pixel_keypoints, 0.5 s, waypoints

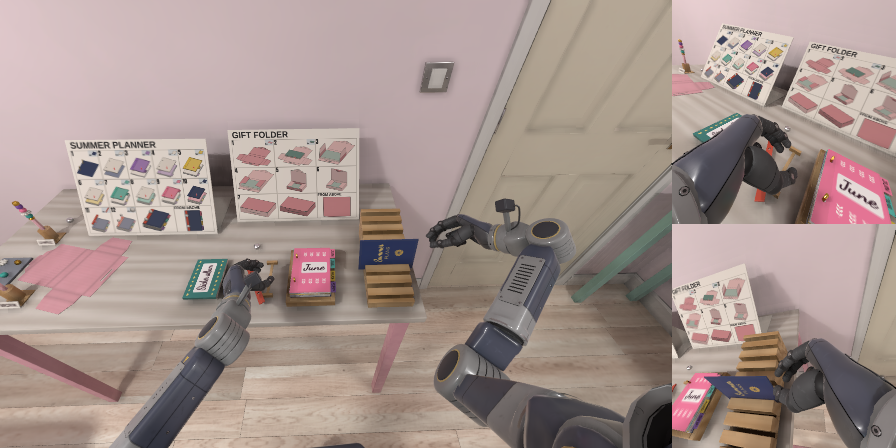R 249 41 693, -78 43 46, 12 -62 78, 11, tips 14 34 124, 24 60 125, 6 60 125, -10 40 66, -21 39 59. L -185 127 698, 43 1 90, 75 55 -36, 30, tips 15 -24 124, 24 -69 125, 7 -70 125, -10 -40 66, -21 -39 60. Base. Camera 664, 0 -71 -70

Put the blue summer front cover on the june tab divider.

R637493533593533525590518531t500501501m500500500r500500499l501500499 L390585500433580502422564498t500500500i500500500r500500499l501500499 B500500500
